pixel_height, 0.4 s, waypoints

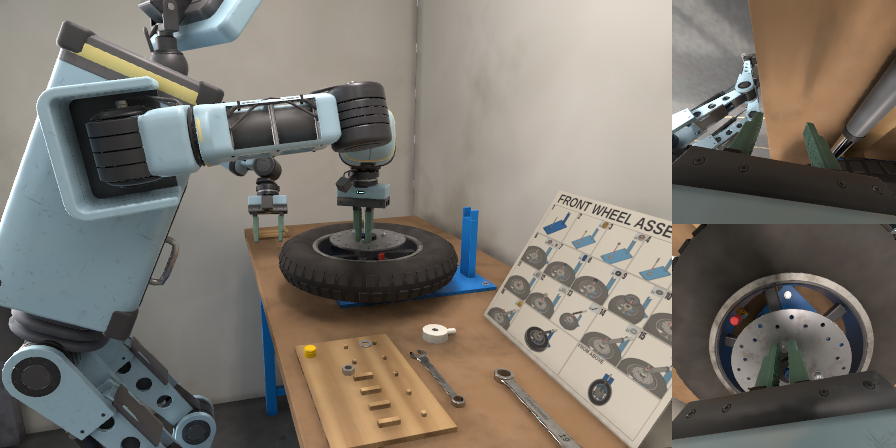R 57 301 1072, -1 100 0, -94 -1 34, 12. L -201 379 1348, 2 91 -40, 100 1 7, 57. Base. Camera 449, 0 25 97, 100 2 0

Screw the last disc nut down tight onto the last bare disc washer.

R364236148500500499515 L268237070 B500500500
